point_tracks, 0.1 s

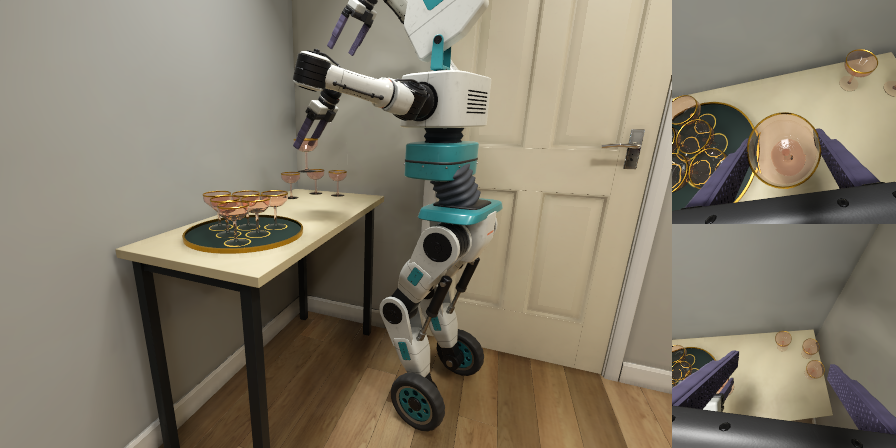R 23 -681 1394, -49 68 54, 60 -19 78, 128. L -115 -294 1323, -49 73 48, 47 -25 85, 87. Base. Camera 1114, 0 -96 -28
0: (357.2, 16.7, 1.329)
1: (329.3, 43.5, 1.336)
2: (351.7, 51.0, 1.451)
10: (318.9, 114.6, 1.265)
11: (311.3, 142.3, 1.368)
12: (295.5, 144.0, 1.277)
base: (0.000, 0.000, 0.000)

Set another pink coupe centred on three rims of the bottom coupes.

0: (357.2, 16.6, 1.329)
1: (329.3, 43.5, 1.336)
2: (351.7, 50.9, 1.451)
10: (310.3, 114.2, 1.228)
11: (300.4, 142.8, 1.325)
12: (286.8, 144.5, 1.232)
